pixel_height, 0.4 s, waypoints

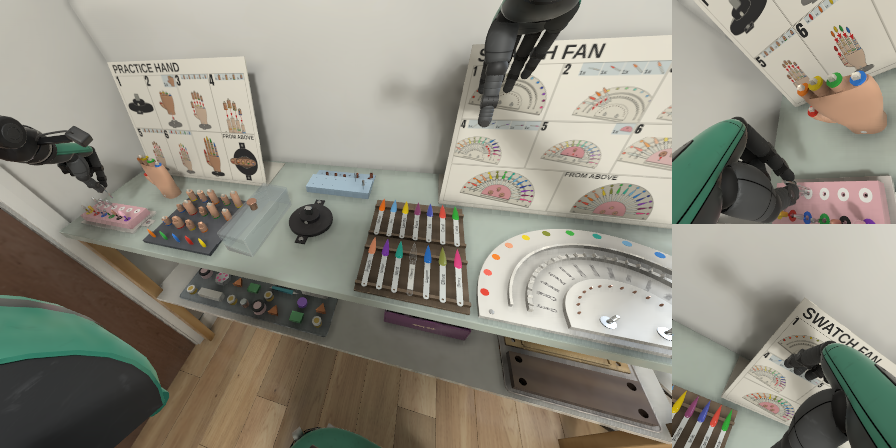R 201 148 371, 0 100 0, 41 0 91, 96, tips 15 -12 123, 21 106 124, 4 106 125, -13 107 122, -28 104 102. L -596 303 482, -18 98 4, 22 8 -97, 0, tips 15 -38 124, 16 -55 126, 7 -43 70, -10 -40 62, -21 -39 56. Camera 405, -7 71 70, 100 10 0

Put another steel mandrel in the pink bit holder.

R487099257500500500500 L107193072501498501500t502496499i500504499m500500500r500500500l500499499
